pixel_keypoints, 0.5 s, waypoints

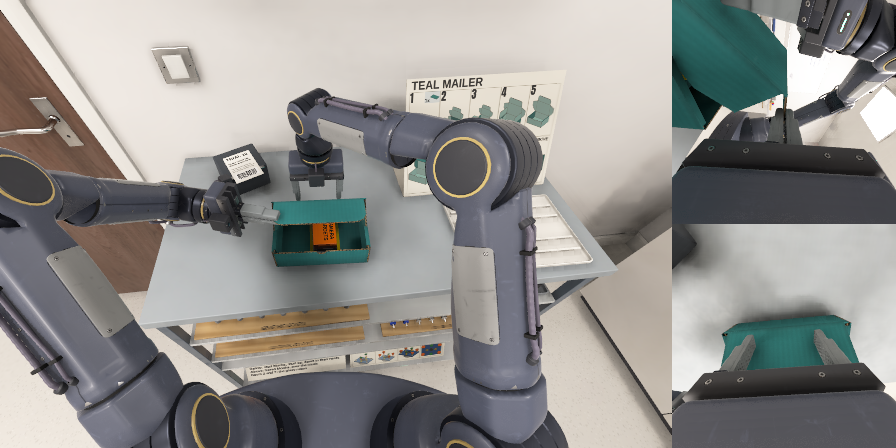R -42 -72 716, 0 54 84, 100 -4 3, 85. L -123 -14 594, 98 15 -14, -1 -64 -77, 2. Base. Head 0 52. Camera 1492, 0 -61 -79

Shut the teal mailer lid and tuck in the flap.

R479401502459456502503453503 L382482506438498527439501523 B500500500 E499500
